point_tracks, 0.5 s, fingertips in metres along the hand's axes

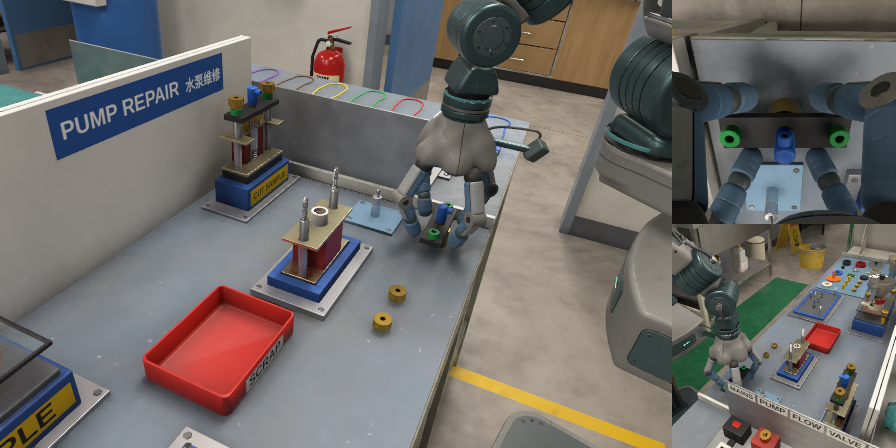R 150 -4 722, -7 84 54, -93 13 -34, 63, tips 0 -41 157, 40 0 157, 0 41 157, -41 0 157. Camera 408, 7 -84 -54
0: (456.5, 142.6, 0.658)
1: (463.8, 216.4, 0.736)
2: (414.1, 224.1, 0.708)
3 thumb: (0.000, -0.041, 0.157)
4 index: (0.040, 0.000, 0.157)
5 middle: (0.000, 0.041, 0.157)
6 ring: (-0.041, 0.000, 0.157)

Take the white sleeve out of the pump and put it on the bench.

0: (462.1, 115.6, 0.638)
1: (468.8, 194.5, 0.716)
2: (418.4, 201.4, 0.689)
4 index: (0.040, 0.000, 0.158)
5 middle: (0.000, 0.040, 0.158)
